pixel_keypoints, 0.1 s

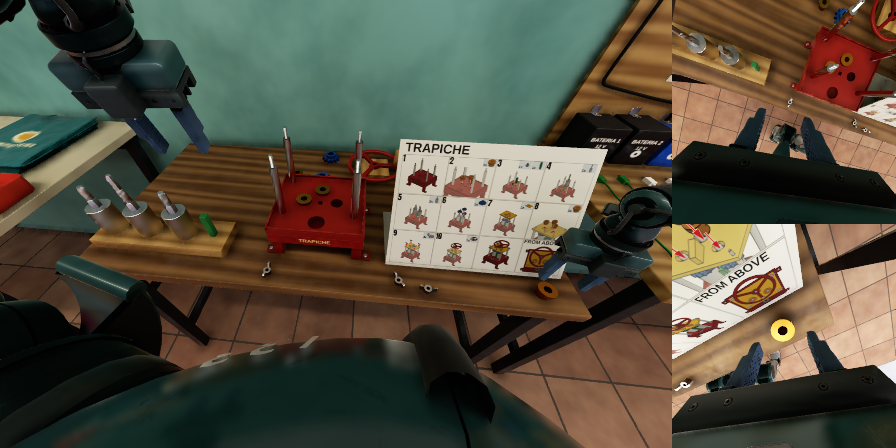R 480 115 517, 1 68 73, 94 25 -24, 62. L -220 -115 349, 1 46 89, 100 -1 0, 50. Base. Head 19 47. Camera 534, 0 -68 -74

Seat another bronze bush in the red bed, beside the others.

R765533524 L276242501
